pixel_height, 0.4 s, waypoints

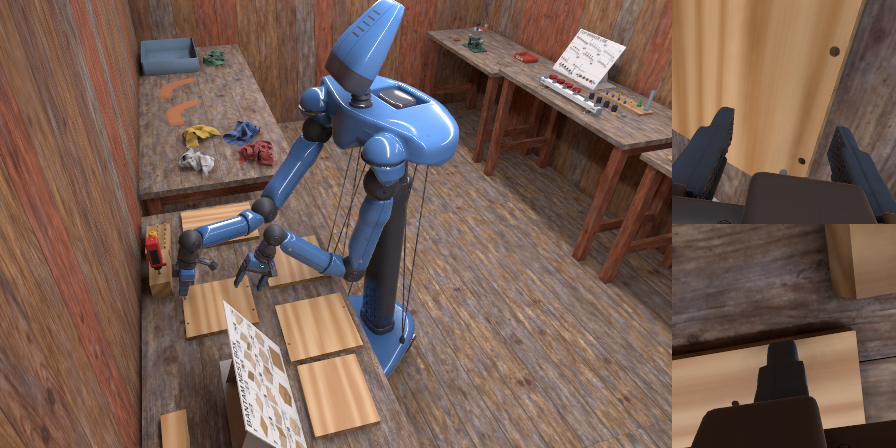R -518 1246 1269, -24 97 -8, -31 0 95, 0. L -289 1219 1280, -45 88 -15, 84 47 27, 75. Base. Camera 1300, 1 60 80, 100 -2 0

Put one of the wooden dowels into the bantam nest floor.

R183295034500500500501 L247284081 B500500500
